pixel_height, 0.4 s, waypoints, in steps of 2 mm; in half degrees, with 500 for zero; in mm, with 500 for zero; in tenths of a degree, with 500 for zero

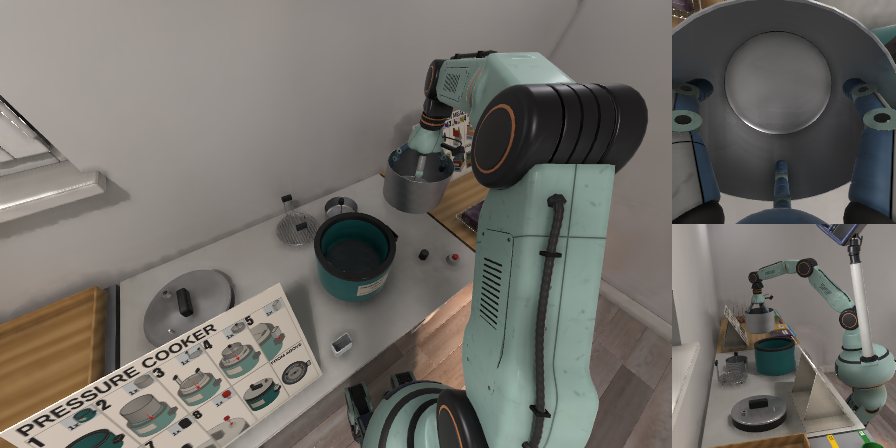R 242 422 560, 0 100 0, -97 0 -23, 142, tips 0 -87 141, 70 36 146, -71 36 146. Base. Camera 1511, 0 76 65, 100 0 0

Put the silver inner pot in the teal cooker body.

R403167574499524501500t500480487i522517486m479518485 B500500500
